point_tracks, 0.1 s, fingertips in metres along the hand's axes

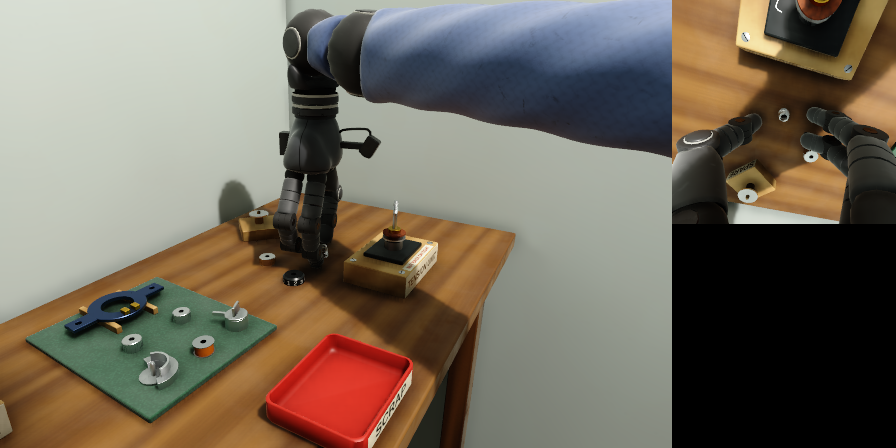R -29 24 665, -1 93 37, -31 35 -88, 54, tips 0 -41 177, 15 39 178, -15 32 164. Base. Camera 289, 1 -93 -37
0: (314.6, 157.4, 0.620)
1: (323.7, 230.1, 0.698)
2: (305.5, 250.0, 0.632)
3 thumb: (0.000, -0.041, 0.177)
4 index: (0.015, 0.039, 0.178)
5 middle: (-0.015, 0.032, 0.164)
base: (0.000, 0.000, 0.000)

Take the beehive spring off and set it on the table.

0: (314.6, 153.3, 0.619)
1: (324.1, 225.7, 0.700)
2: (304.8, 247.6, 0.626)
3 thumb: (0.000, -0.043, 0.173)
4 index: (0.015, 0.042, 0.175)
5 middle: (-0.015, 0.040, 0.171)
